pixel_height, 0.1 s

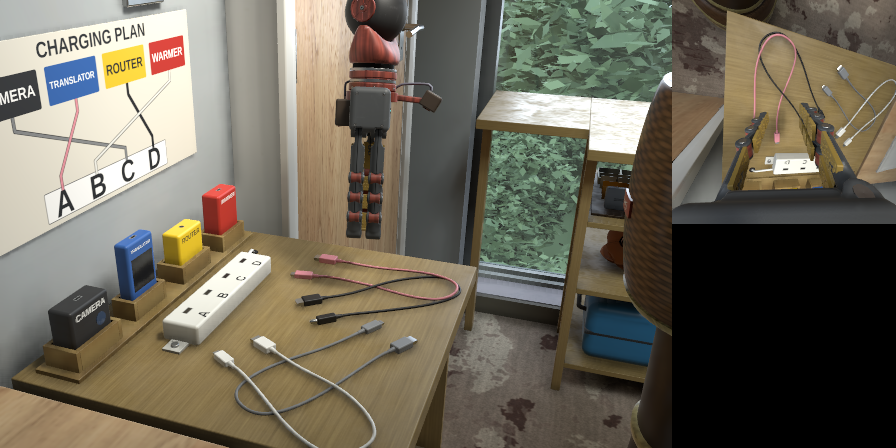R 44 362 868, -4 97 -23, -10 -24 -97, 51. Base. Camera 457, 0 39 92, 100 -1 0

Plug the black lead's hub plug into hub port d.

R339240079514473508500 B500500500
